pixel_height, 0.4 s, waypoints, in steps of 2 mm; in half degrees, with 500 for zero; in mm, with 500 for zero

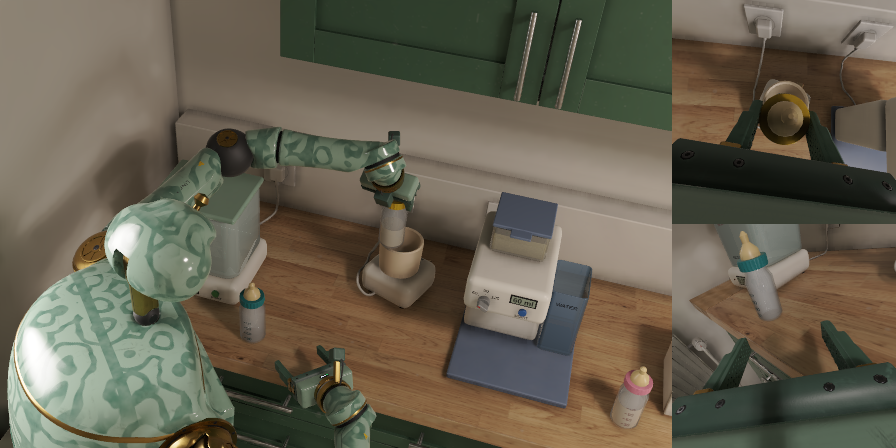R -14 1277 1169, -46 24 85, 88 0 48, 84. L 175 1058 1427, 23 83 51, 90 2 -44, 50. Camera 2249, 3 62 78, 100 -4 0

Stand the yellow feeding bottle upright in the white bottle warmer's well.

R300359486 L406205581500500500490
